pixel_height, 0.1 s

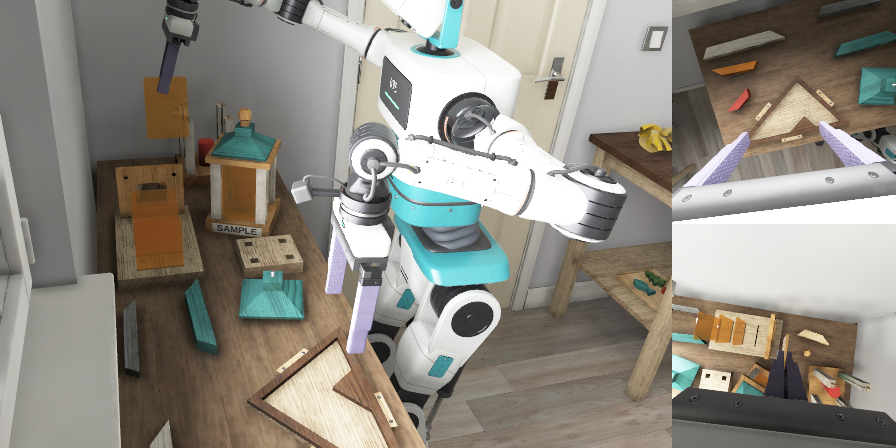R -356 487 1427, -25 97 -8, -31 0 95, 2. L 58 581 757, -6 100 -1, -22 0 97, 128. Base. Camera 816, 4 49 87, 100 -8 0

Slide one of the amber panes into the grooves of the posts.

R169077334500499499498 L344312235500500500500 B500500500
